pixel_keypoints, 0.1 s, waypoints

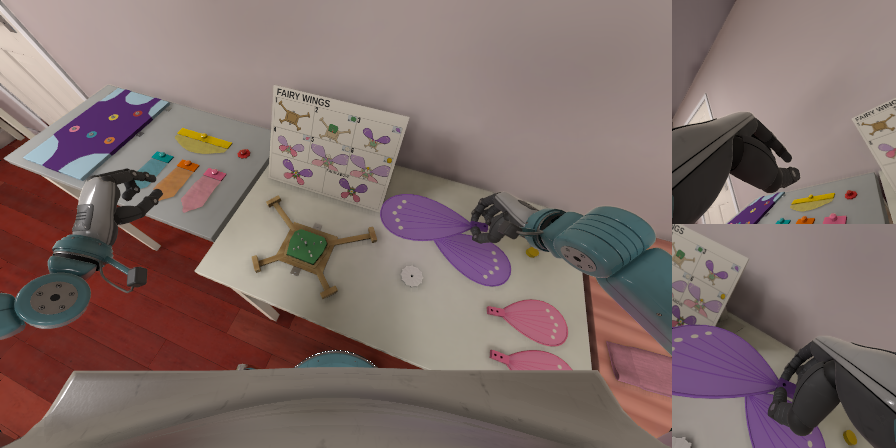R 286 6 534, -32 39 86, 30 -82 48, 4, tips 17 33 107, 19 59 109, 6 45 62. L -345 -70 476, 19 -40 90, 18 91 37, 4, tips 15 -33 124, 15 -60 126, 6 -44 74. Base. Head 0 60. Camera 574, 0 -50 -87

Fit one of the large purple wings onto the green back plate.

R628468491584510499586500493t502517490i503481487m500499500 L246475500319452500313434501t500500500i500500500m500500501 B501500500 E500500
